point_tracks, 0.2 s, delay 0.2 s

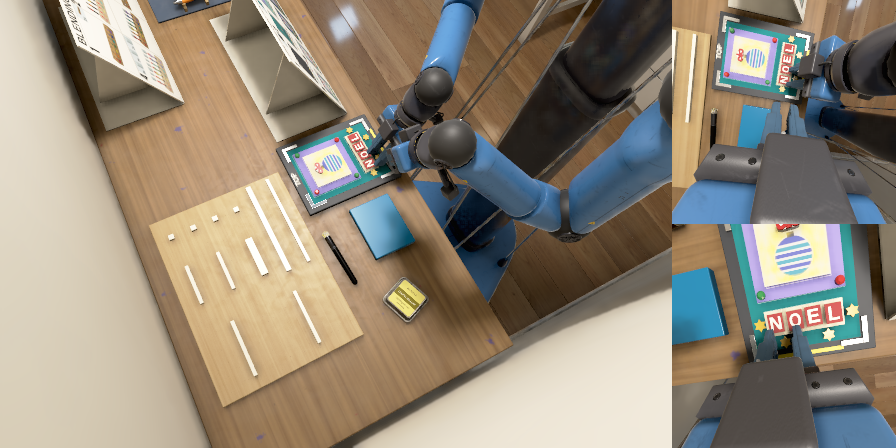R 97 -161 1152, -45 51 74, -44 -84 31, 25. L 123 -136 991, -27 -5 96, 89 -40 23, 12. Base. Camera 1022, 6 -39 -92
0: (404.6, 120.3, 1.063)
1: (381.0, 162.0, 1.145)
2: (371.9, 146.7, 1.159)
10: (422.4, 149.3, 0.875)
11: (402.8, 152.3, 0.994)
12: (389.2, 158.1, 0.987)
base: (0.000, 0.000, 0.000)

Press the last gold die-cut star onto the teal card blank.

0: (402.1, 118.7, 1.052)
1: (382.5, 161.3, 1.139)
2: (372.3, 144.3, 1.155)
10: (422.3, 149.4, 0.875)
11: (402.8, 152.3, 0.994)
12: (389.1, 158.1, 0.987)
